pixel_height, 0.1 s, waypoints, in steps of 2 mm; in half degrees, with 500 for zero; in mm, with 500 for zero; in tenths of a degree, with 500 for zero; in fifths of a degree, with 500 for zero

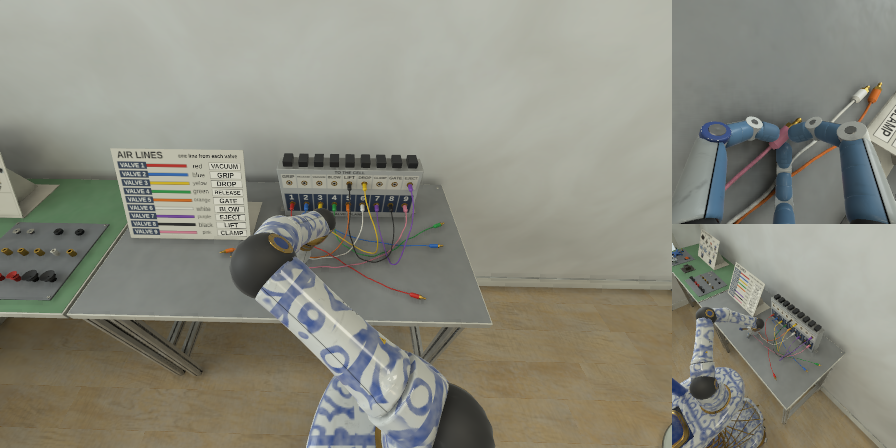R -174 738 478, -54 84 -2, -43 -26 86, 13, tips 0 -14 132, 12 7 132, -13 8 132. Base. Head 0 48. Camera 1595, 0 74 67, 100 0 0

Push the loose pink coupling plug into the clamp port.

R280267428500500500487t500505498i494497497m506497497 B500500500 E497500
